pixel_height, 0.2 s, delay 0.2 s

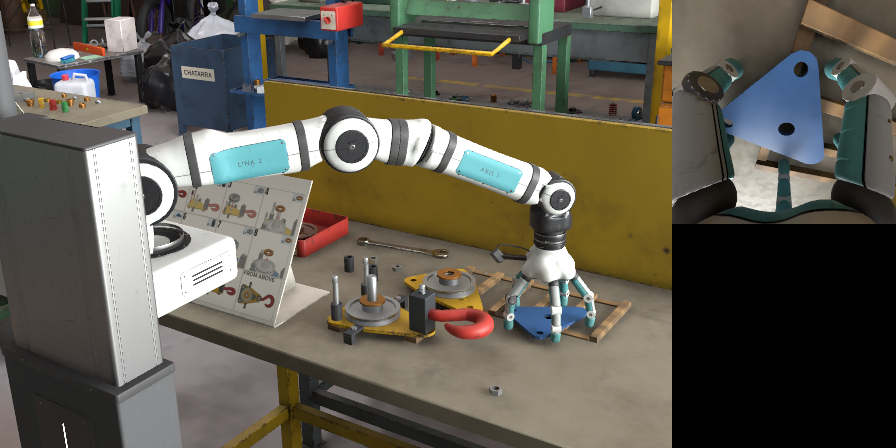R 375 812 1598, 0 100 0, 95 0 31, 144, tips 0 -80 147, 76 -25 147, 46 64 147, -47 65 147, -76 -25 146. Base. Camera 833, -1 35 94, 100 4 0

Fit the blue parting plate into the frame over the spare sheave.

R545315021500500500484t500504501i496502500m495492501r507491501l504501501 B500500500
